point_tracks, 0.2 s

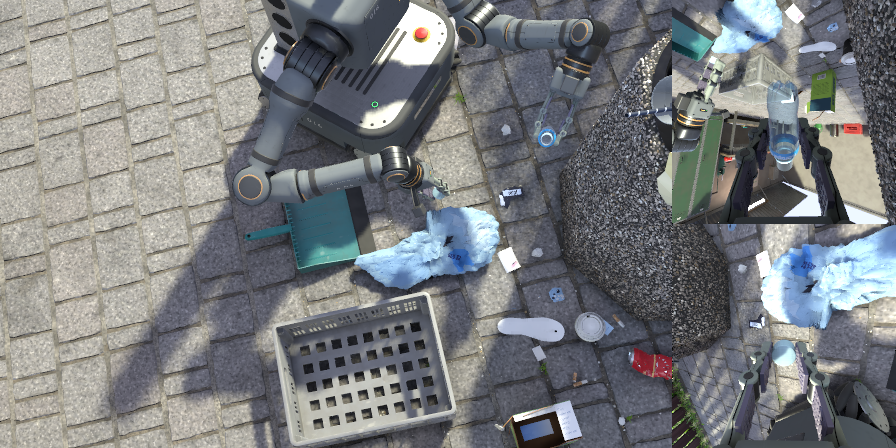R 249 -79 1970, 53 24 81, -84 25 47, 28. L 477 -203 1796, -30 89 33, 91 37 -16, 33. Camera 2092, -13 -31 -94
0: (414.3, 177.2, 1.873)
1: (444.9, 188.5, 1.959)
2: (427.4, 193.8, 1.982)
10: (568.7, 82.0, 1.756)
11: (558.6, 137.0, 1.792)
12: (536.1, 128.7, 1.800)

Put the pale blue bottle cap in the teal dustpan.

0: (399.5, 180.0, 1.915)
1: (420.3, 199.0, 2.011)
2: (406.3, 198.8, 2.026)
10: (564.8, 86.6, 1.760)
11: (553.2, 140.8, 1.796)
12: (534.4, 133.9, 1.803)
